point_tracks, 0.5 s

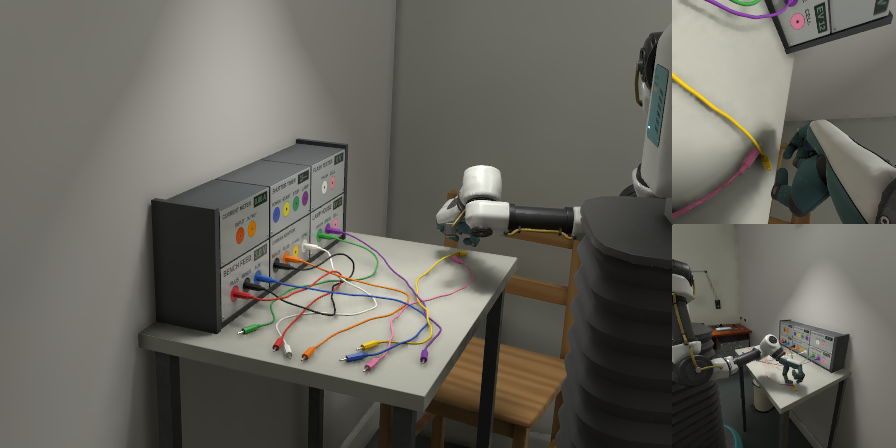R 277 40 1851, 39 65 65, -70 -25 67, 5, tips 18 33 106, 18 62 108, 6 43 74, -10 40 66, -21 39 59. Base. Camera 621, 2 -95 -30
0: (445.9, 204.3, 1.773)
1: (467.3, 242.9, 1.842)
2: (458.0, 239.9, 1.859)
3: (0.018, 0.033, 0.106)
4: (0.018, 0.062, 0.108)
5: (0.006, 0.043, 0.074)
6: (-0.010, 0.040, 0.066)
7: (-0.021, 0.039, 0.059)
base: (0.000, 0.000, 0.000)

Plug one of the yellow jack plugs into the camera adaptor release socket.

0: (446.6, 213.9, 1.776)
1: (466.6, 251.6, 1.849)
2: (456.9, 248.7, 1.865)
3: (0.017, 0.033, 0.106)
4: (0.018, 0.062, 0.107)
5: (0.006, 0.044, 0.075)
